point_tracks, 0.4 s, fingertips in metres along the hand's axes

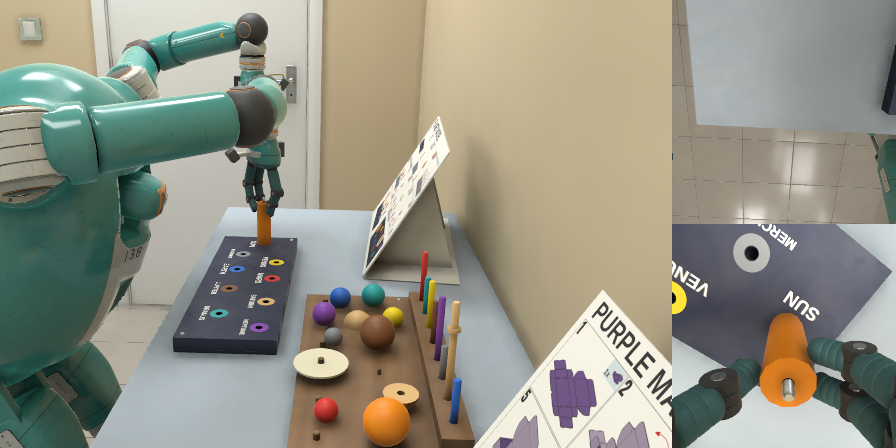R -150 -37 1357, -3 95 32, -60 -27 75, 26, tips 0 -22 145, 12 21 146, -12 21 146. L -193 -211 1516, -3 95 32, -1 32 -95, 126, tips 0 75 145, 12 -74 147, -12 -74 147. Base. Camera 508, 3 -95 -32
0: (263.0, 148.9, 1.318)
1: (269.3, 208.0, 1.339)
2: (257.9, 202.5, 1.374)
3 thumb: (0.000, -0.022, 0.145)
4 index: (0.012, 0.021, 0.146)
5 middle: (-0.012, 0.021, 0.146)
10: (251.7, 80.8, 1.477)
11: (248.2, 139.1, 1.446)
12: (256.3, 127.4, 1.585)
13 thumb: (0.000, 0.075, 0.145)
14 index: (0.012, -0.074, 0.147)
15 middle: (-0.012, -0.074, 0.147)
base: (0.000, 0.000, 0.000)

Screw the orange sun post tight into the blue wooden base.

0: (263.9, 148.8, 1.319)
1: (275.1, 205.4, 1.358)
2: (253.5, 204.7, 1.358)
3 thumb: (0.000, -0.021, 0.145)
10: (251.6, 80.8, 1.477)
11: (248.2, 139.1, 1.446)
12: (256.3, 127.3, 1.585)
